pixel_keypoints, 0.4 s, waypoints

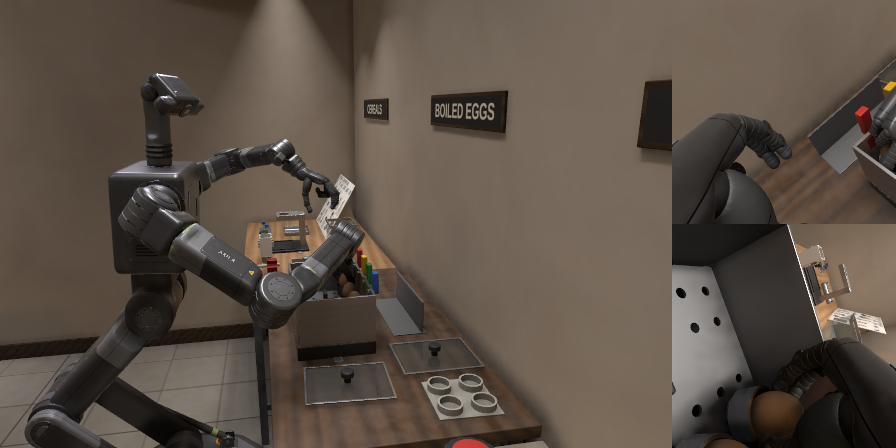R 28 163 1419, 34 78 53, -55 -29 78, 35, tips 15 20 125, 24 71 125, 6 69 125, -10 43 56, -22 42 51. L -47 -54 1524, 16 99 6, -98 15 16, 60, tips 15 -9 124, 24 -85 125, 7 -84 125, -10 -40 66, -21 -39 60. Base. Camera 1368, -2 -97 -24

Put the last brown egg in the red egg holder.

R494537504512586506504579499t501500500i500499500m500499500r500500500l500500500 L478418500t500500500i500500500m500499500r500499500l500500500 B500500500
